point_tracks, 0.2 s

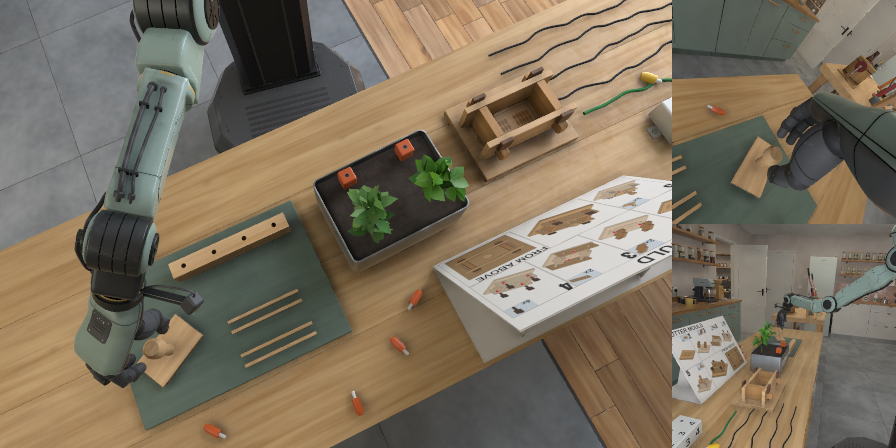R -300 194 766, 4 27 96, -57 80 -20, 48, tips 19 22 149, 31 90 150, 8 89 150, -13 48 80. Camera 904, -4 -28 -96
0: (108.5, 342.4, 0.651)
1: (159.5, 327.0, 0.773)
2: (131.6, 363.3, 0.759)
3: (0.019, 0.022, 0.149)
4: (0.031, 0.090, 0.150)
5: (0.008, 0.089, 0.150)
6: (-0.013, 0.048, 0.080)

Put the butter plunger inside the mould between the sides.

0: (108.5, 341.3, 0.651)
1: (159.3, 326.8, 0.773)
2: (131.2, 363.0, 0.759)
3: (0.020, 0.022, 0.149)
4: (0.031, 0.089, 0.150)
6: (-0.013, 0.048, 0.081)
